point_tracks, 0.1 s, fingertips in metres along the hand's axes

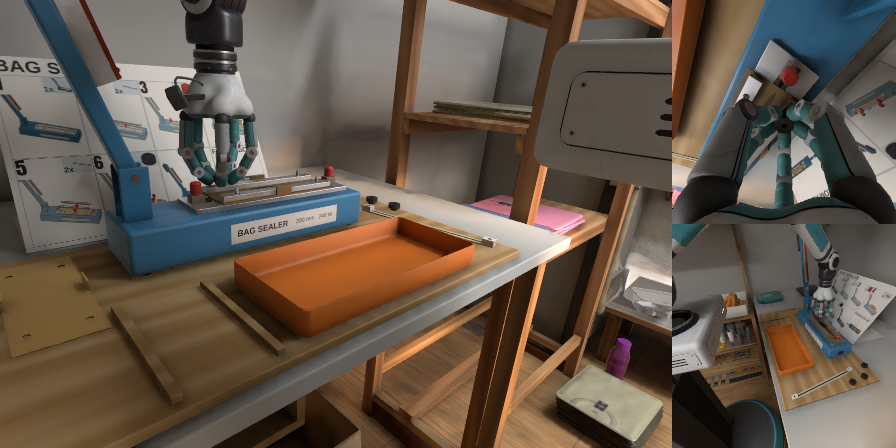R -180 -75 637, -6 94 33, -37 -33 87, 19, tips 0 -17 146, 17 -4 146, 10 15 146, -9 14 145, -17 -6 145. Base. Camera 264, 6 -94 -33
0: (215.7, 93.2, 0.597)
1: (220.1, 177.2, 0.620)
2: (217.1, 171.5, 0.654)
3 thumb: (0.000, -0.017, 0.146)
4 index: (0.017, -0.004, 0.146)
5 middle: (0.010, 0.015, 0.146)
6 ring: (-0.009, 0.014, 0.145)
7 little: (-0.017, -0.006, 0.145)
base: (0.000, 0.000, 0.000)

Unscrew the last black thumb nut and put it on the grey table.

0: (216.1, 91.9, 0.597)
1: (223.6, 174.6, 0.629)
2: (214.7, 171.7, 0.644)
3 thumb: (0.000, -0.007, 0.141)
4 index: (0.003, -0.001, 0.138)
5 middle: (0.003, 0.004, 0.139)
6 ring: (-0.002, 0.004, 0.139)
7 little: (-0.005, -0.001, 0.138)
